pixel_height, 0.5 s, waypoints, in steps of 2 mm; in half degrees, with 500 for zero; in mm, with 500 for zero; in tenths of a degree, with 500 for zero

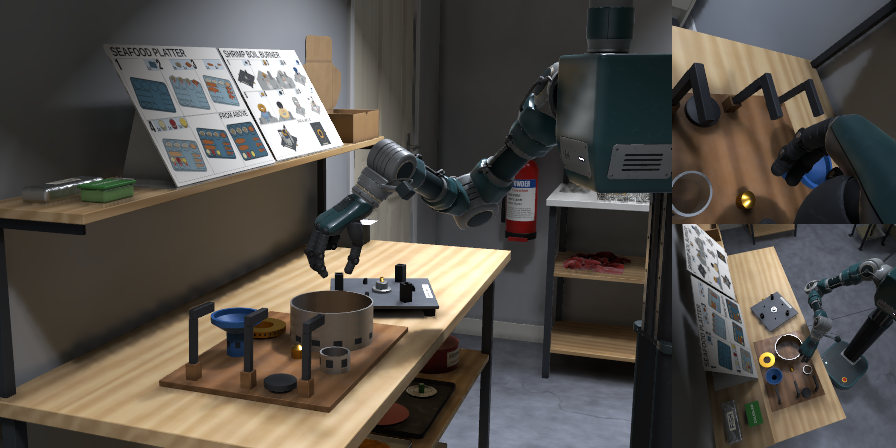R -1 374 1514, -7 99 10, -93 -2 -38, 36, tips 15 22 124, 24 73 125, 6 72 125, -10 41 66, -21 39 59. Base. Camera 1390, 0 19 98, 100 0 0

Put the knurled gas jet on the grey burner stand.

R297329443500500500501t500500500m500500500r500500500l500500500
